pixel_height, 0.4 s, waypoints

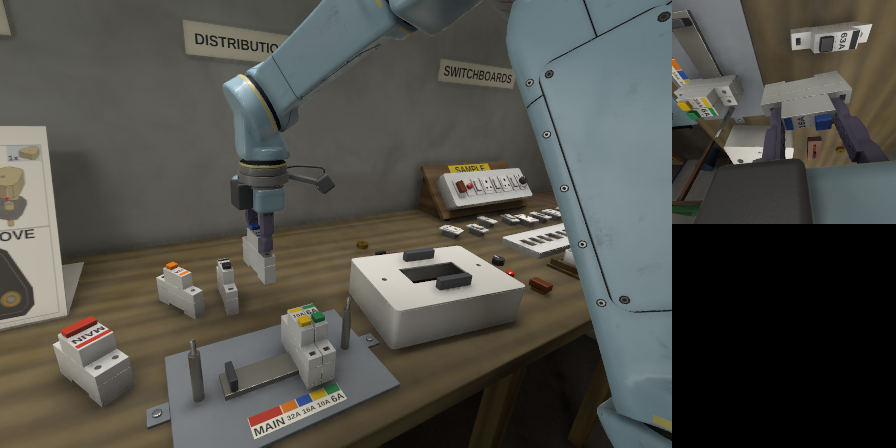R -95 205 456, 0 100 0, -57 0 82, 45. Camera 333, 2 35 94, 100 -6 0

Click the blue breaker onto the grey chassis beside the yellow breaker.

R258226163500570500490
